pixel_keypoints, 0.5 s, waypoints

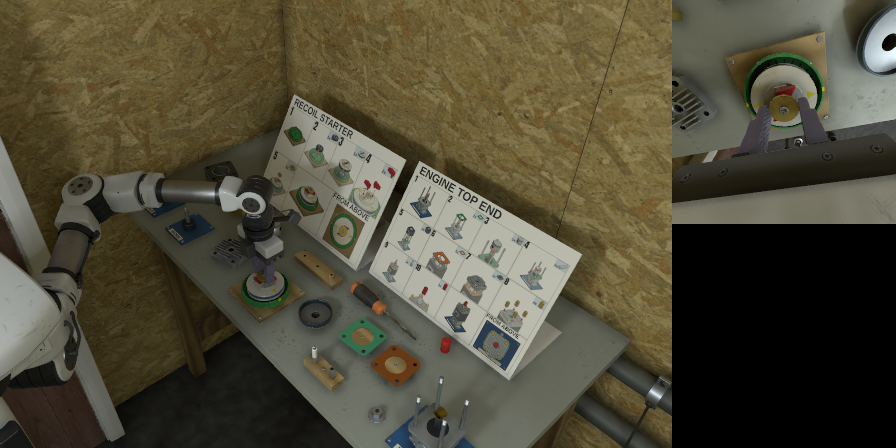R -166 111 1393, 0 77 64, 66 48 -58, 34. Base. Camera 1886, 0 -77 -64

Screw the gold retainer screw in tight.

R423512500433561500422580500 B500500500
